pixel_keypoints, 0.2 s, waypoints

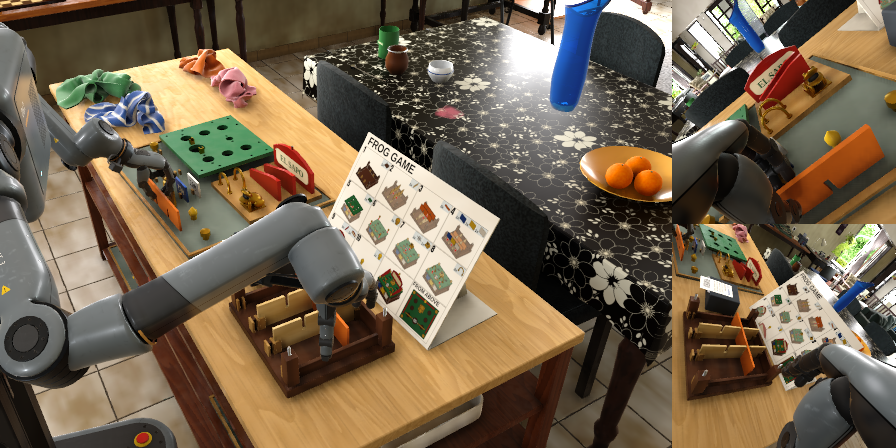R 3 149 1000, -1 81 58, 29 -56 78, 96, tips 17 -13 122, 29 106 123, 6 107 125, -18 107 121. L -448 -81 1699, 6 79 61, -82 39 -42, 17, tips 16 -30 123, 25 -64 124, 6 -63 125, -13 -40 67. Base. Camera 983, -1 -82 -58

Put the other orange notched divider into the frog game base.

R502554500t500500500i500500500m500500500r500500500 L313391500318454501330448499t500499500i500501500m500501500r500500499 B500500500
